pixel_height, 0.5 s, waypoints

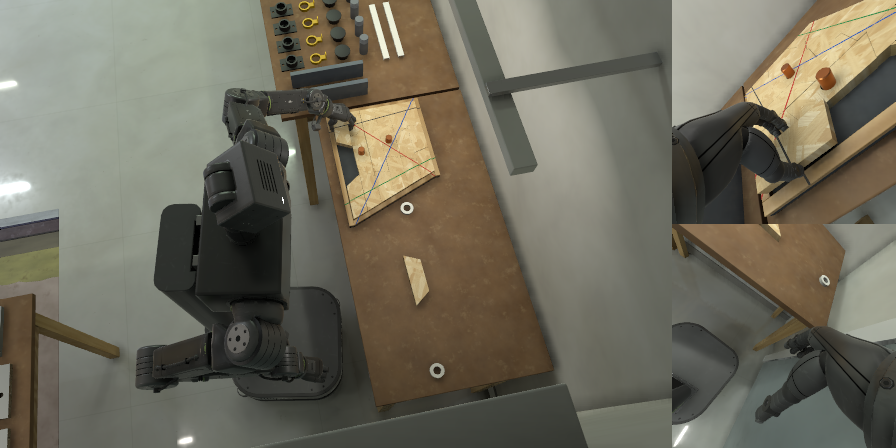R -128 1552 200, -32 95 -1, 95 32 1, 81, tips 13 -10 103, 18 89 104, 3 90 105, -11 90 102, -24 88 86. L -24 1605 1004, 0 100 1, -99 0 -16, 43, tips 13 -10 105, 21 -66 105, 5 -66 105, -9 -36 47, -18 -35 43. Base. Camera 1645, -2 93 38, 100 3 0

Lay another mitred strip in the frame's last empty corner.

R304366092500500500500i500500500m500500500r500500500 L340127036503500483485t503463488i497519496m499520493r500500500l500500500 B500500500
